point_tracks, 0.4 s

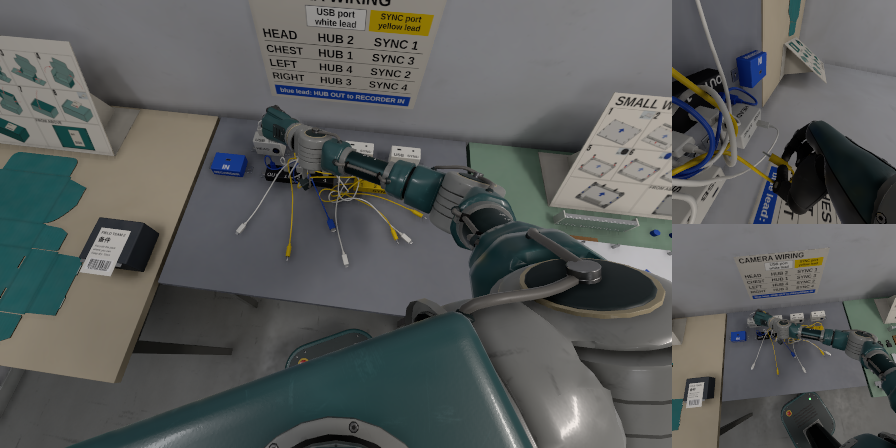R -141 -276 789, 5 -60 80, -99 -12 -2, 0, tips 18 35 106, 19 55 108, 7 45 63, -10 43 56, -22 42 51. Base. Head -18 65. Camera 742, 0 -41 -91
0: (272.7, 136.7, 0.694)
1: (286.4, 121.0, 0.790)
2: (278.9, 120.0, 0.789)
3: (0.018, 0.035, 0.106)
4: (0.019, 0.055, 0.108)
5: (0.007, 0.045, 0.063)
6: (-0.010, 0.043, 0.056)
7: (-0.022, 0.042, 0.051)
base: (0.000, 0.000, 0.000)
head: (-0.316, 1.142)

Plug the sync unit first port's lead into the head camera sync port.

0: (271.7, 141.7, 0.729)
1: (281.7, 121.4, 0.818)
2: (274.2, 121.0, 0.817)
3: (0.020, 0.052, 0.096)
4: (0.022, 0.039, 0.097)
7: (-0.022, 0.041, 0.051)
